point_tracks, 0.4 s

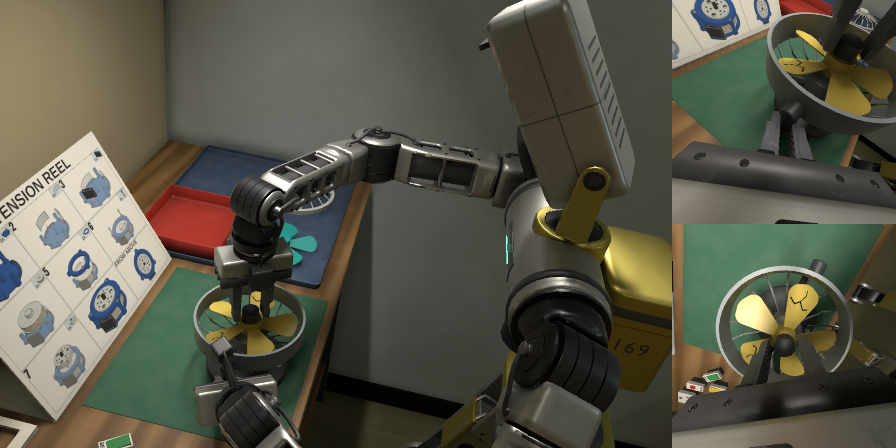R -138 138 983, -13 82 56, 91 -12 39, 37. L -171 247 950, -32 0 95, 95 -8 32, 12. Base. Camera 1670, 12 -82 -56
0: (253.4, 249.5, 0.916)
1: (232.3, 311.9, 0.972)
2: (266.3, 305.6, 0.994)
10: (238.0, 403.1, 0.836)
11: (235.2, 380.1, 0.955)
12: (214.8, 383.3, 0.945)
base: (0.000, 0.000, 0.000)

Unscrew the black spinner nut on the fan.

0: (252.8, 249.6, 0.916)
1: (233.6, 303.1, 0.989)
2: (264.9, 314.8, 0.976)
10: (238.1, 403.9, 0.837)
11: (231.5, 382.0, 0.953)
12: (218.6, 384.0, 0.947)
